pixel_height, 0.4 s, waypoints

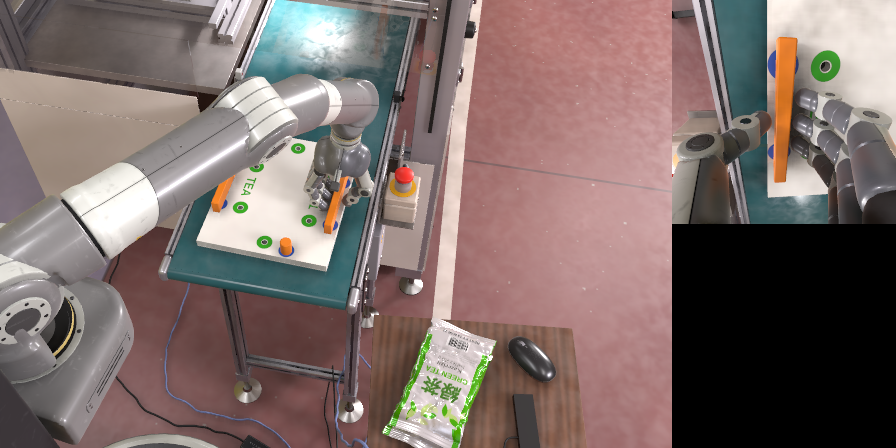R 11 1276 1039, -9 100 1, -97 -9 23, 23, tips 0 -26 176, 30 20 178, 0 20 178, -30 20 178. Base. Camera 1326, 1 80 60, 100 -1 0

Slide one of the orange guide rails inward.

R335194048500500500477t500509500i500491500m500491500r500491500 B500500500
